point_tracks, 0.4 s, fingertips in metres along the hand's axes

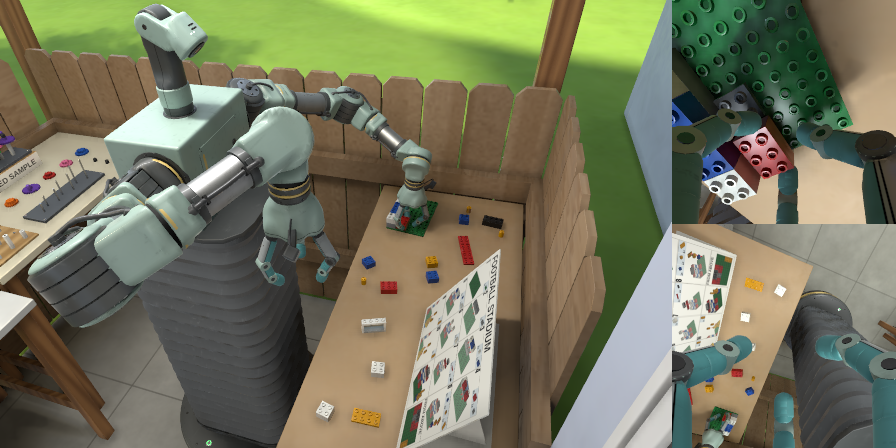R -59 71 755, 4 77 64, -89 -26 37, 60, tips 0 -38 146, 33 19 147, -33 19 146. L 241 -7 1533, 0 75 66, 92 26 -30, 40, tips 0 20 144, 29 -12 146, -29 -12 146. Base. Camera 1014, -5 -77 -64
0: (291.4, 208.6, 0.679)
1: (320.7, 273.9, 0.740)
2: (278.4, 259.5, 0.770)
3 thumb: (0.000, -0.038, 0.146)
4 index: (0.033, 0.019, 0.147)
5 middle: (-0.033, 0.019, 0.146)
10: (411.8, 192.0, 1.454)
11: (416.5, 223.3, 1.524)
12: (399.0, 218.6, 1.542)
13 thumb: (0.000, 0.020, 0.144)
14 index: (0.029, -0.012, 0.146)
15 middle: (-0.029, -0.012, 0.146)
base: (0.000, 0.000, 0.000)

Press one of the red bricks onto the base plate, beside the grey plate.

0: (291.4, 208.5, 0.679)
1: (320.7, 273.8, 0.740)
2: (278.3, 259.4, 0.770)
3 thumb: (0.000, -0.037, 0.146)
4 index: (0.034, 0.018, 0.147)
10: (411.3, 191.5, 1.456)
11: (413.9, 222.2, 1.528)
12: (400.8, 218.7, 1.541)
14 index: (0.016, -0.010, 0.142)
15 middle: (-0.017, -0.010, 0.142)
